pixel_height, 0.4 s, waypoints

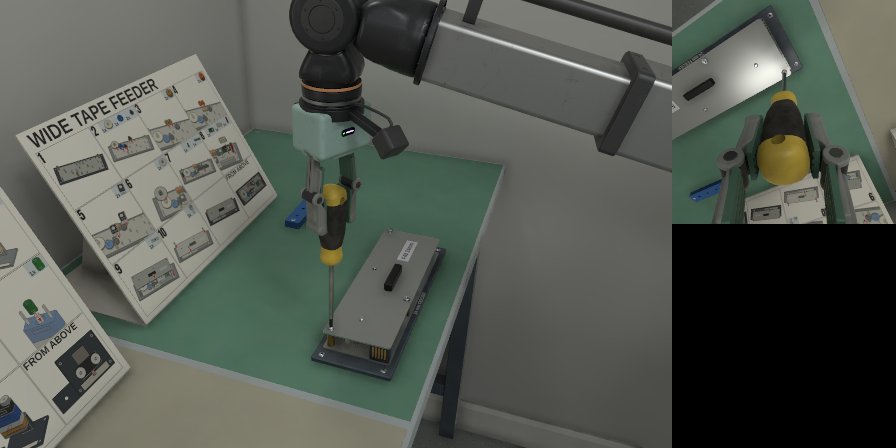R -5 353 636, 0 100 0, -75 0 -67, 32. Base. Camera 561, 0 50 87, 100 0 0

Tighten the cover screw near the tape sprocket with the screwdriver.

R331216205499607499468 B500500500
